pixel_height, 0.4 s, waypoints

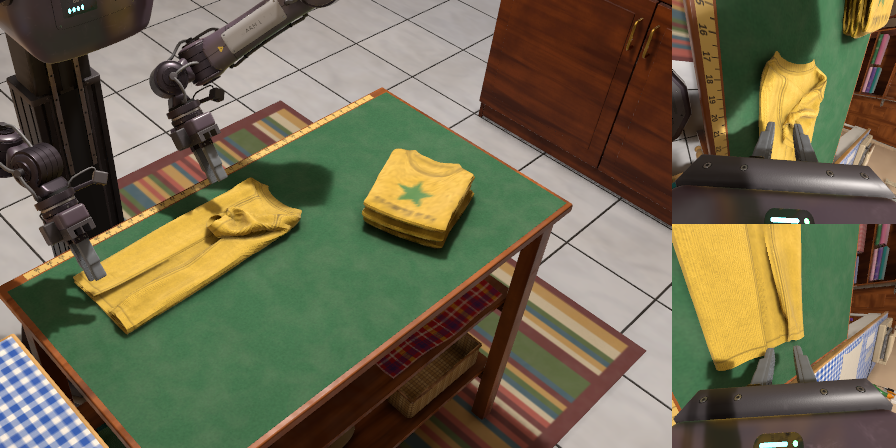R -363 1056 959, 46 75 -48, 52 -66 -54, 26. L -180 1052 1230, 46 74 -48, 52 -67 -54, 26. Base. Camera 1121, 4 69 72, 100 -6 0

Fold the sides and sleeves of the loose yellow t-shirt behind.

R087261077500500500500 L209165081500500500500 B500500500
